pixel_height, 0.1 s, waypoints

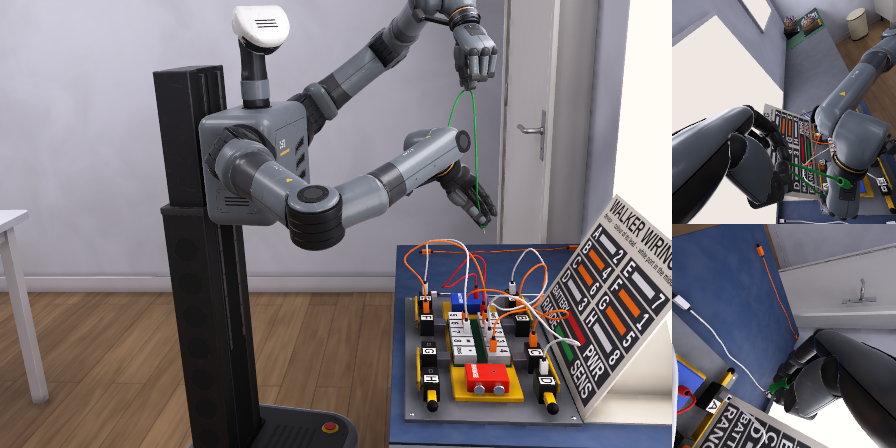R 298 415 1306, 58 76 -29, 27 15 95, 0, tips 15 38 122, 24 57 126, 6 49 122, -13 48 120. L 270 139 1314, 0 100 0, -29 0 96, 0, tips 17 -38 108, 24 -50 109, 6 -45 63, -14 -43 56. Base. Camera 623, -1 30 95, 100 5 0

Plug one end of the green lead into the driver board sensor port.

R481219207500500500500t507525488i498476489m500497498r500500500 L470089485500502500501t502489494i499510493m500501501r500500500 B500500500
